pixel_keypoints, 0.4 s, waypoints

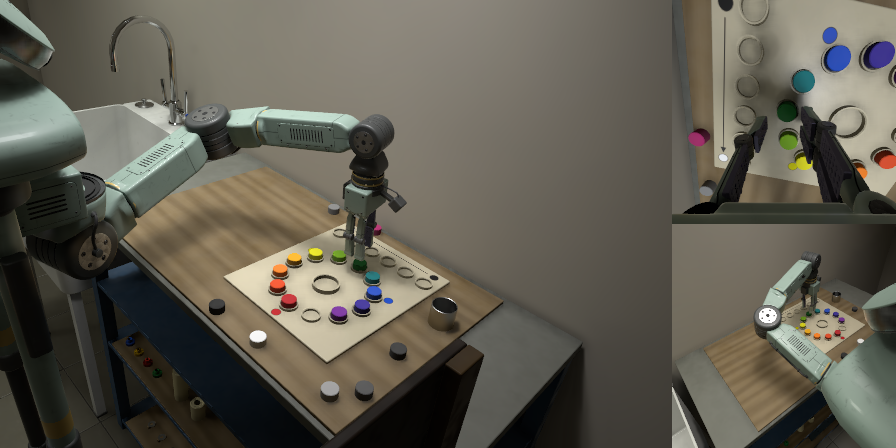R 55 43 1116, -5 84 54, -57 42 -71, 42. Base. Camera 678, 9 -86 -51

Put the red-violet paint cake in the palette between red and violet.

R540418620546477612530491622 B500500500
